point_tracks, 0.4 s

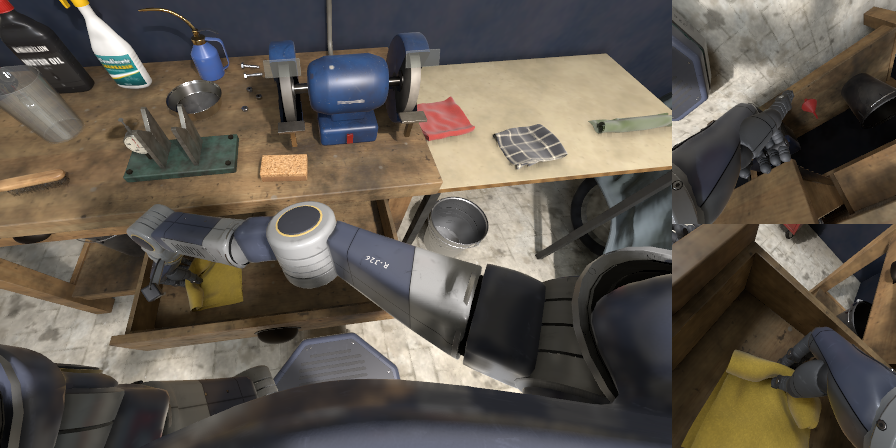R -357 142 668, 32 44 84, -94 26 22, 2, tips 16 36 126, 22 53 127, 5 54 127, -13 49 123, -28 49 109. L -447 339 586, -23 -85 48, 0 -49 -87, 0, tips 64 -96 80, 20 -33 103, 5 -36 101, -8 -31 95, -22 -29 72. Base. Head -8 60. Camera 1392, 0 -50 -87
0: (148.7, 265.1, 0.567)
1: (195.8, 278.8, 0.665)
2: (188.4, 280.7, 0.670)
3: (0.016, 0.036, 0.126)
4: (0.022, 0.053, 0.127)
5: (0.005, 0.054, 0.127)
6: (-0.013, 0.049, 0.123)
7: (-0.028, 0.049, 0.109)
10: (122.6, 446.1, 0.528)
11: (127.9, 377.9, 0.577)
12: (133.9, 377.8, 0.595)
13: (0.064, -0.096, 0.080)
14: (0.020, -0.033, 0.103)
15: (0.005, -0.036, 0.101)
16: (-0.008, -0.031, 0.095)
17: (-0.022, -0.029, 0.072)
base: (0.000, 0.000, 0.000)
head: (-0.137, 1.048)

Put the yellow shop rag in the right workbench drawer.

0: (152.0, 264.2, 0.571)
1: (196.7, 278.4, 0.671)
2: (189.9, 280.0, 0.675)
3: (0.017, 0.064, 0.115)
4: (0.020, 0.038, 0.120)
5: (0.005, 0.047, 0.123)
6: (-0.012, 0.049, 0.122)
7: (-0.028, 0.051, 0.110)
10: (122.6, 445.9, 0.529)
11: (127.9, 377.7, 0.578)
12: (133.9, 377.6, 0.595)
15: (0.005, -0.035, 0.101)
